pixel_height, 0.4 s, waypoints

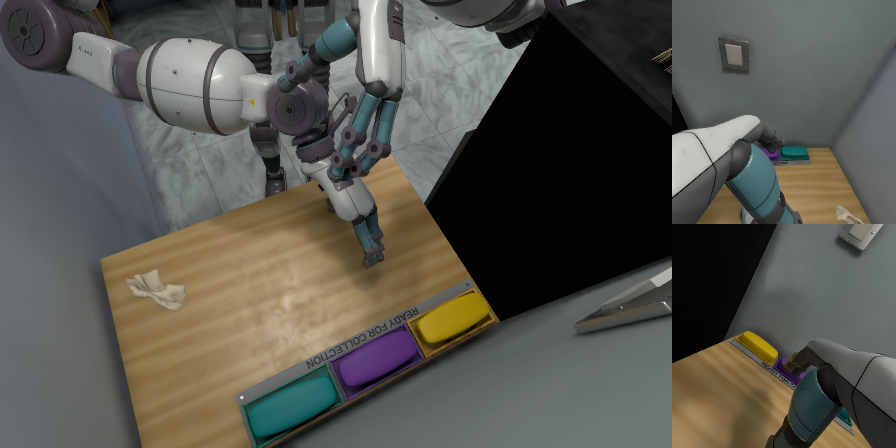R 69 625 285, 10 98 -18, 52 -21 -83, 119, tips 21 -14 152, 34 130 154, 9 130 155. L -3 357 310, -58 78 -24, -52 -13 85, 119, tips 22 14 152, 34 -130 154, 10 -130 155. Base. Camera 743, 6 90 43, 100 -6 0

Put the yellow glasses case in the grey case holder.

R346228117500499500500t500500501i500500500m500501500 L315123386t500500500i500500500m500500500 B500500500
